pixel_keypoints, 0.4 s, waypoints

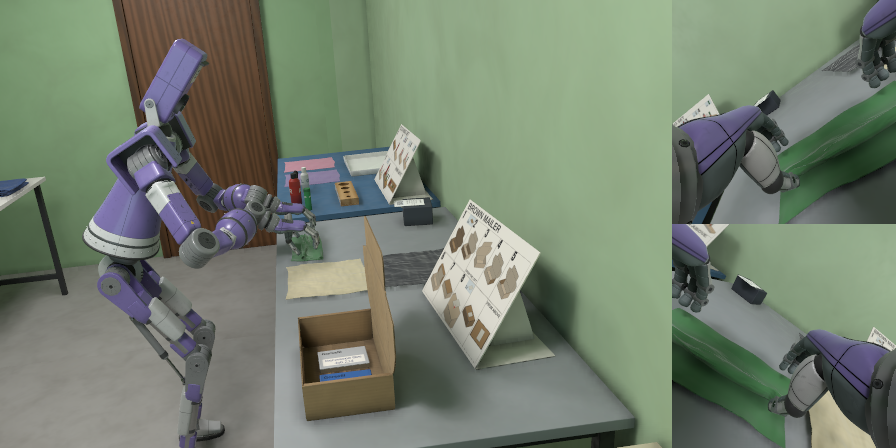R -103 82 2073, 43 84 33, 90 -43 -6, 48, tips 15 14 124, 21 76 125, 4 79 125, -13 78 123. L -116 25 2244, 43 84 32, -90 43 6, 46, tips 15 -15 124, 21 -77 125, 4 -75 125, -13 -75 122. Base. Camera 779, -9 -94 -33

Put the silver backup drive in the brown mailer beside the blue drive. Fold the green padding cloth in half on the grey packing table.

R449490499455541500475526499t500500500i500504500m500501500r500501499 L450468500455515500473502500t500500500i500497500m500495500r500495499 B500500500
